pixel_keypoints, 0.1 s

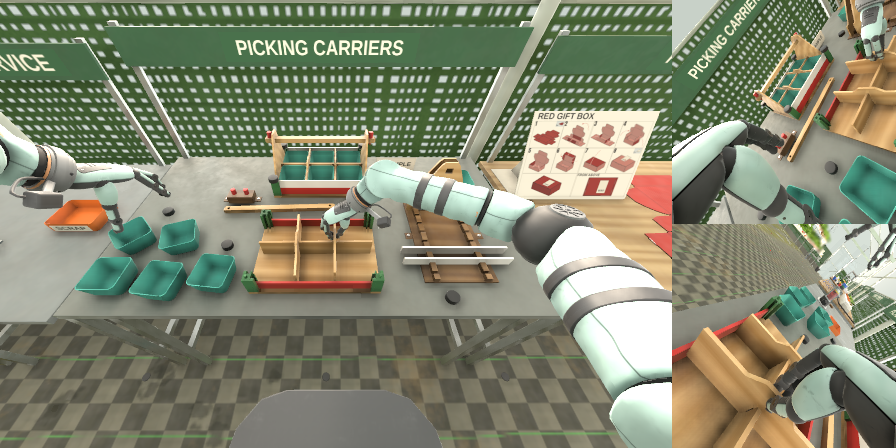R -3 30 614, -3 64 77, -100 2 -6, 1, tips 13 33 105, 18 47 106, 3 47 106. L -360 -28 431, 0 67 75, -34 70 -63, 81, tips 13 10 103, 18 -89 104, 3 -90 105. Base. Head 0 42. Camera 578, 0 -66 -75

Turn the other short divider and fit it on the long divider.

R500469509501517507496517508t501512496i499493498m500496498 L257389500 B500500500
